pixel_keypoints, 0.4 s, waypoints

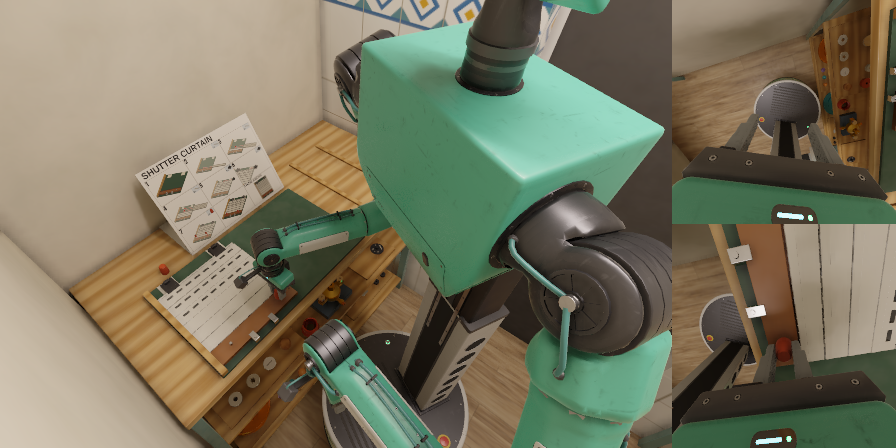R -165 193 1060, 1 66 75, -77 -48 42, 23. L -10 345 779, 0 66 75, -41 -68 60, 74. Base. Camera 980, 0 -66 -75

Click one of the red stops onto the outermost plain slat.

R436566505444604509439598500 L494711500 B500500500
